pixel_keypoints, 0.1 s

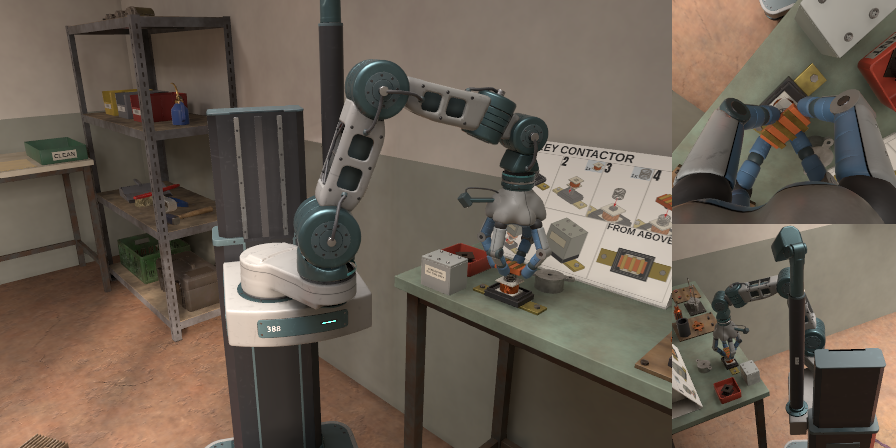R 347 81 1049, 2 95 32, 77 -22 60, 23, tips 0 -19 157, 34 0 157, 0 23 157, -35 0 157. Base. Camera 496, -2 -95 -32

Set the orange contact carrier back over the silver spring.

R677476501668565505676559497t500509496i484502495m500486494r516502495 B500500500
